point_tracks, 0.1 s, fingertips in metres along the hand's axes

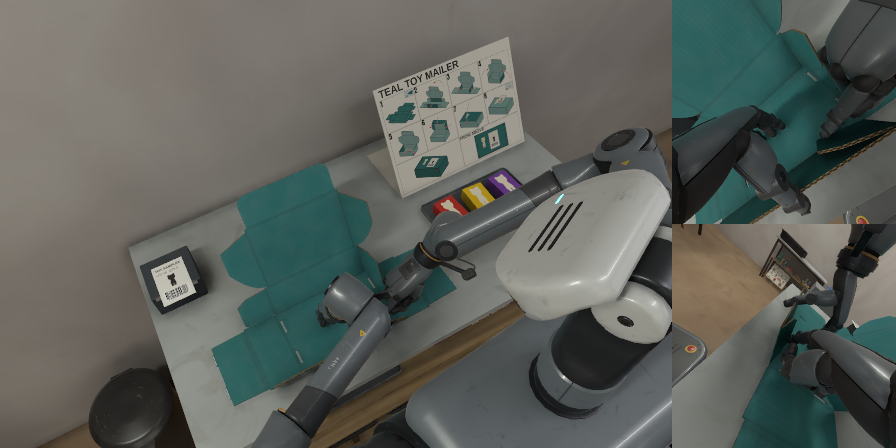R 152 185 1176, 1 62 78, -89 37 -28, 0, tips 34 82 88, 31 125 113, 6 40 64, -13 38 59. L 26 238 1124, 18 82 55, 41 44 -80, 96, tips 17 13 121, 29 -107 123, 6 -107 125, -18 -107 121. Base. Camera 1074, -7 -61 -79
0: (406.4, 275.4, 1.082)
1: (405.0, 301.9, 1.179)
2: (397.6, 305.5, 1.174)
3 thumb: (0.034, 0.082, 0.088)
4 index: (0.031, 0.125, 0.113)
5 middle: (0.006, 0.040, 0.064)
6 ring: (-0.013, 0.038, 0.059)
10: (337.2, 290.8, 1.059)
11: (358.8, 348.4, 1.078)
12: (336.0, 316.1, 1.170)
13 thumb: (0.017, 0.013, 0.121)
14 index: (0.029, -0.107, 0.123)
15 middle: (0.006, -0.107, 0.125)
16 ring: (-0.018, -0.107, 0.121)
base: (0.000, 0.000, 0.000)

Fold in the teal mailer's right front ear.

0: (409.9, 263.3, 1.094)
1: (408.6, 290.9, 1.190)
2: (401.2, 294.3, 1.185)
5 middle: (0.006, 0.040, 0.065)
6 ring: (-0.013, 0.037, 0.060)
10: (336.5, 293.7, 1.068)
11: (358.8, 351.5, 1.081)
12: (336.6, 320.7, 1.177)
13 thumb: (0.017, 0.013, 0.122)
15 middle: (0.006, -0.113, 0.124)
